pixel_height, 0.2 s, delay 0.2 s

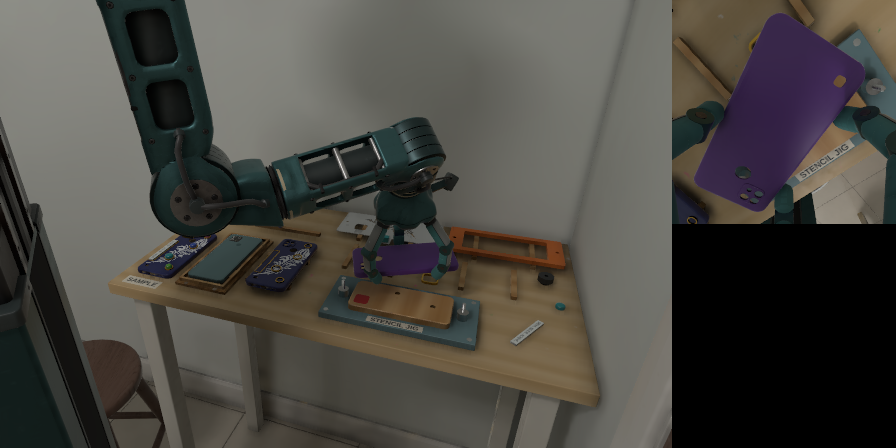R 112 400 644, 8 99 10, 2 10 -99, 99, tips 0 -64 152, 47 27 152, -47 27 153. Base. Camera 483, 0 46 89, 100 0 0

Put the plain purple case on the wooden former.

R396294047497539510485t500509500i495497500m506497500 B500500500
